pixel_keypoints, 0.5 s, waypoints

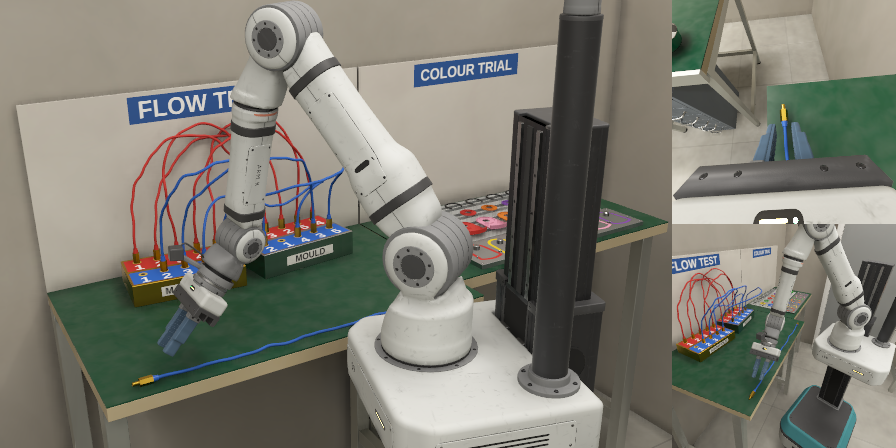R -294 211 1353, -56 83 -4, -49 -30 82, 21. Base. Camera 1532, -2 -94 -35

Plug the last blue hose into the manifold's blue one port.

R355624497319717496311701496 B500500500
